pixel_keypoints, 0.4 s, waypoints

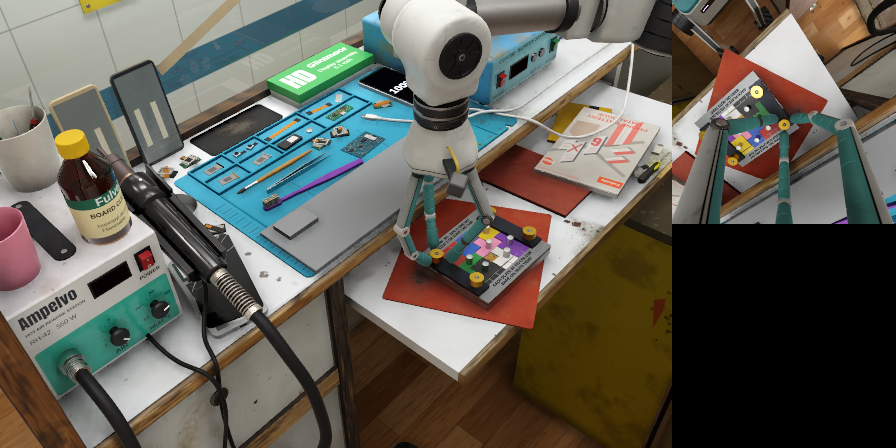R 132 35 840, 8 75 65, -91 -21 36, 23, tips 0 -18 200, 16 9 199, -15 9 199. Base. Camera 1339, -8 -75 -65

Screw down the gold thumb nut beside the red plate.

R601431502616536513582545491t500500500i499500500m500499500 B500500500
